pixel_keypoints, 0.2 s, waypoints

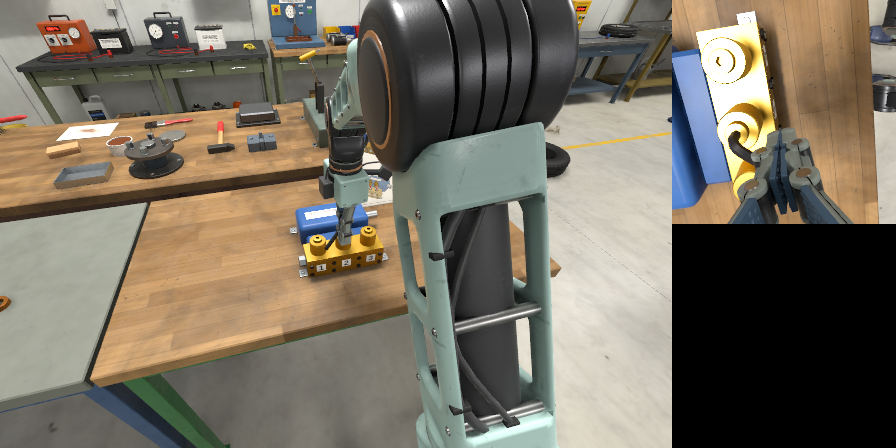R 19 29 688, 1 76 65, 36 61 -71, 0. Base. Camera 1486, 0 -76 -65

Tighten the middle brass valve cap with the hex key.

R491447524491506521494513521 B500500500
